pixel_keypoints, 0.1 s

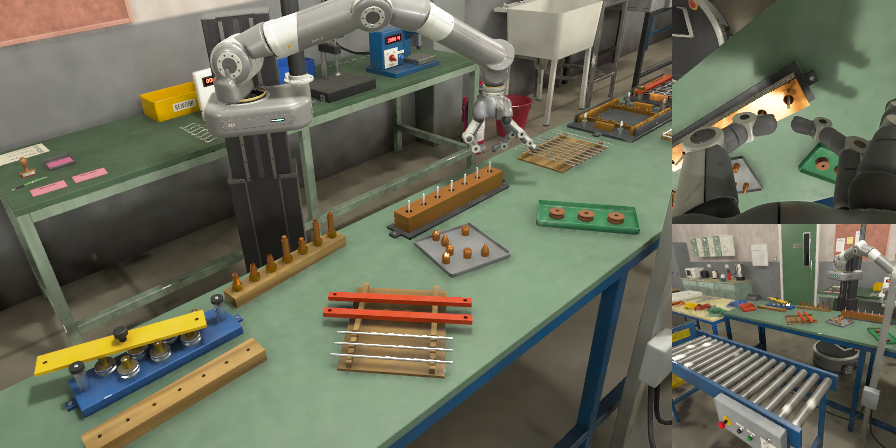R 462 -221 1656, 7 87 50, 99 -10 4, 16, tips 0 -21 158, 30 124 157, 0 19 160, -30 125 157. Base. Camera 801, -9 -86 -50

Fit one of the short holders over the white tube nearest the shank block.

R653333500643391500657389501t500497505i500500500m500503505r500500500 B500500500
